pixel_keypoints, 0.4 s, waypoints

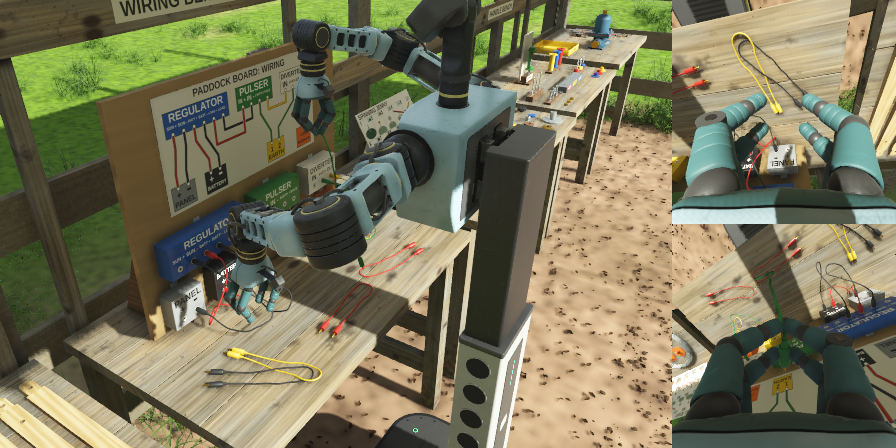R -52 -234 1398, 2 87 49, -87 25 -42, 0, tips 19 -7 129, 19 7 129, -19 12 130, -19 -11 130. L -175 179 1225, -3 85 53, -70 36 -62, 35, tips 19 26 131, 19 -26 131, -19 -26 131, -19 26 131. Base. Camera 992, -2 -87 -49

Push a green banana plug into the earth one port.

R476284500482355500474357500t500514493i500477487m500473485r500527485 L416555500407632498429613501t500500500i500500500m500500500r500500500 B500500500
